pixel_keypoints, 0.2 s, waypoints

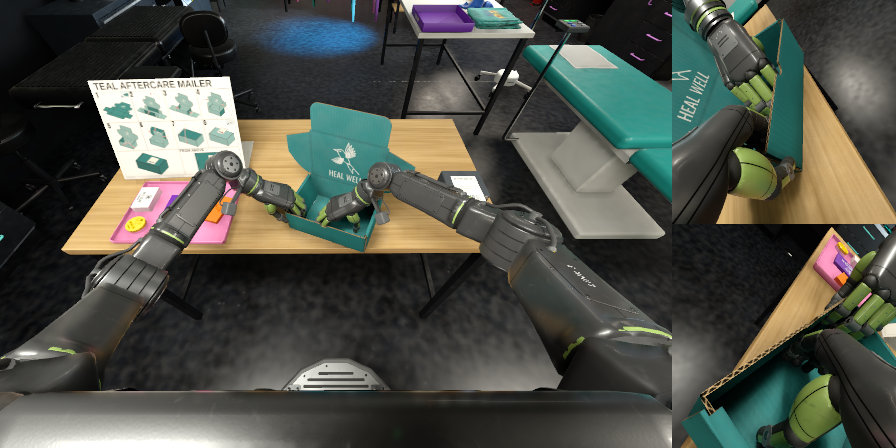R 12 18 742, 0 58 82, -100 4 -3, 79, tips 14 1 124, 21 95 125, 4 96 124, -12 95 122, -28 96 107. L -144 -13 728, 2 56 82, -100 6 -1, 14, tips 18 -48 119, 19 -74 125, 4 -81 124, -13 -88 122, -25 -89 108. Base. Head 0 54. Camera 1430, 0 -58 -81

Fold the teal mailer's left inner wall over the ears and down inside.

R505472511519510508489511510t501500500i500498501m499499501r500500500l500500500 L439453508443496505450494506t501476485i501526493m500505499r500506500l498506502 B500500500 E500500
